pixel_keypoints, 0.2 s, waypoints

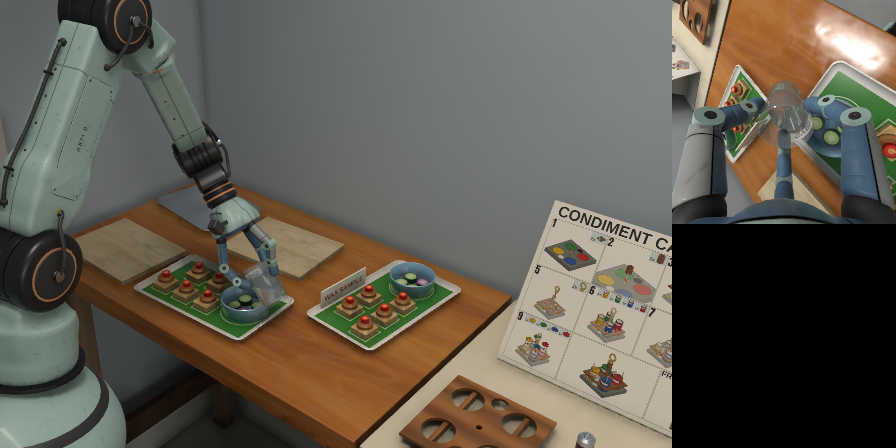R -136 92 1409, 47 88 6, -65 30 70, 46, tips 0 -32 146, 29 17 146, -24 14 146. Base. Camera 1663, 3 -88 -48

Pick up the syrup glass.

R394488503432568506417579499t500527489i467480481m531482481
